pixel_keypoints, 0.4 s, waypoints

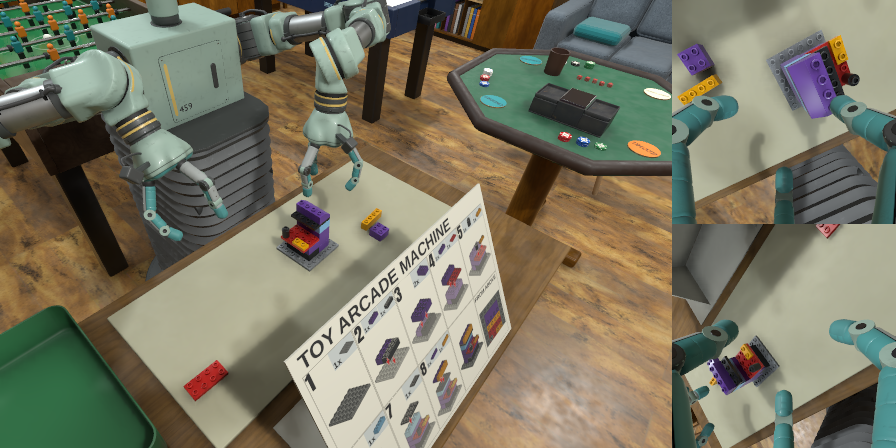R -224 -15 679, 47 80 38, -74 12 66, 87, tips 0 -52 147, 45 25 146, -44 25 147. L -24 -88 823, -9 83 56, -57 41 -71, 88, tips 0 52 147, 45 -26 147, -45 -26 147. Base. Camera 656, 5 -72 -69

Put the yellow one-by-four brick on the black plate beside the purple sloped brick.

R322393500385478498350491502t500500500i500500500m500501500 L506353545503454509510426537t500500500i500500501m500500500 B500500500
